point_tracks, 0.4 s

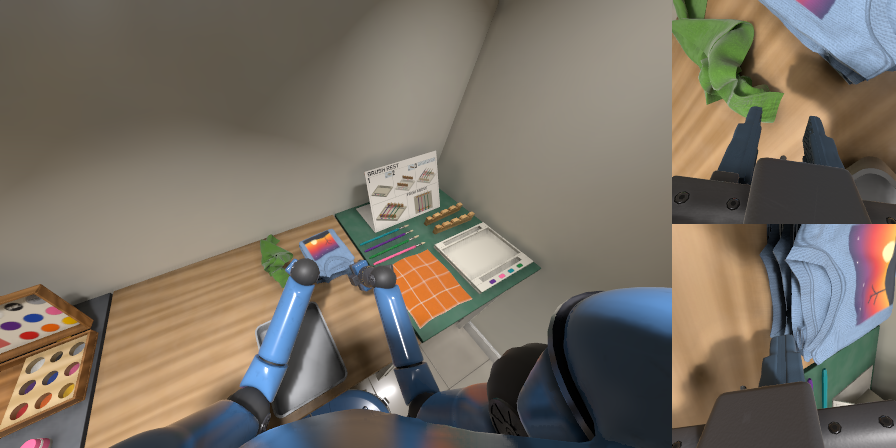R 59 188 857, -34 13 93, -42 -91 -2, 0. L -136 184 814, -24 24 94, 77 63 4, 40. Base. Camera 845, 0 -68 -74
0: (365.1, 274.7, 0.745)
1: (351.5, 274.6, 0.857)
2: (349.3, 269.8, 0.857)
10: (300.7, 272.5, 0.701)
11: (304.0, 278.7, 0.815)
12: (291.1, 268.4, 0.813)
base: (0.000, 0.000, 0.000)

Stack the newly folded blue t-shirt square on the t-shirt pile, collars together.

0: (360.2, 276.0, 0.754)
1: (348.8, 277.7, 0.866)
2: (346.6, 273.0, 0.867)
10: (292.1, 265.3, 0.716)
11: (298.4, 276.3, 0.824)
12: (283.8, 269.0, 0.824)
